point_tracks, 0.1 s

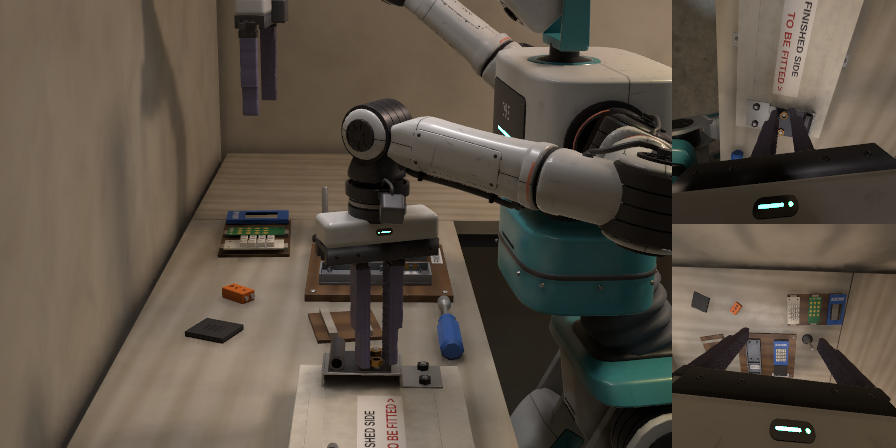R -120 -197 1702, 0 96 28, 14 -28 95, 128. L 46 147 1222, 0 96 29, -96 9 -28, 21. Base. Camera 560, 0 -96 -28
0: (257.5, 22.2, 1.668)
1: (249.4, 107.2, 1.632)
2: (268.7, 91.2, 1.773)
10: (375.9, 252.1, 1.187)
11: (358.1, 354.6, 1.216)
12: (392.2, 350.2, 1.227)
base: (0.000, 0.000, 0.000)

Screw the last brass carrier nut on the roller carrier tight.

0: (257.4, 22.4, 1.668)
1: (249.2, 107.3, 1.632)
2: (268.5, 91.3, 1.773)
10: (375.4, 252.1, 1.188)
11: (366.5, 353.4, 1.219)
12: (383.2, 351.3, 1.225)
